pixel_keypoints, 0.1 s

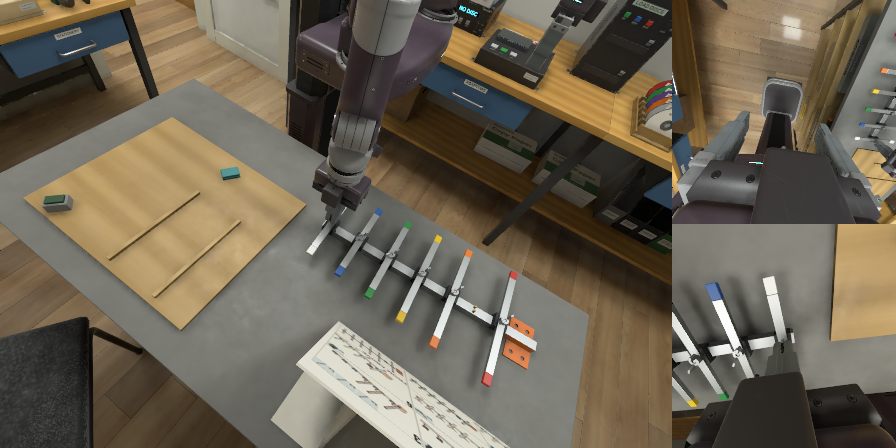R -5 -20 663, -16 56 81, -85 -49 18, 2. L 429 -359 664, -16 56 81, -55 64 -54, 94. Base. Camera 593, 16 -56 -81

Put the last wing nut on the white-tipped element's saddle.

R506424507498485507492480505 L747147499696259499707231499 B500500500
